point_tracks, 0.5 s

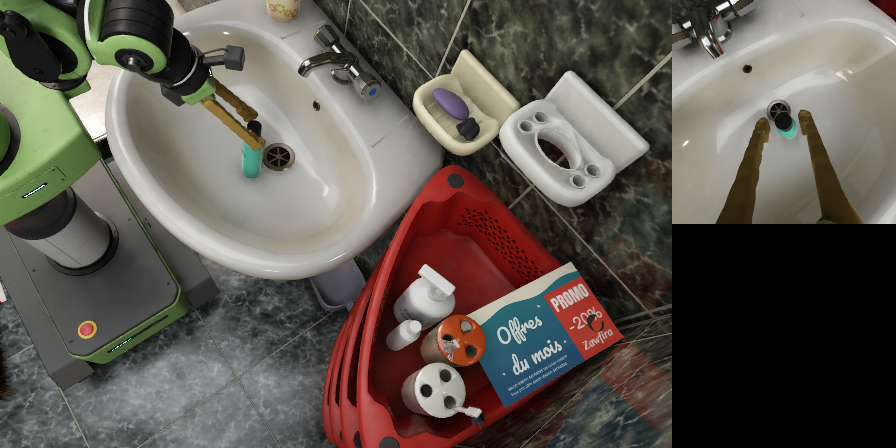R -144 -164 783, 37 27 89, 28 88 -39, 45. Camera 1540, 9 -38 -92
0: (206.8, 89.3, 0.677)
1: (246.4, 111.6, 0.796)
2: (254.5, 142.2, 0.771)

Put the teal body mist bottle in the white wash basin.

0: (179.0, 66.6, 0.624)
1: (224.3, 87.6, 0.749)
2: (235.6, 133.2, 0.713)
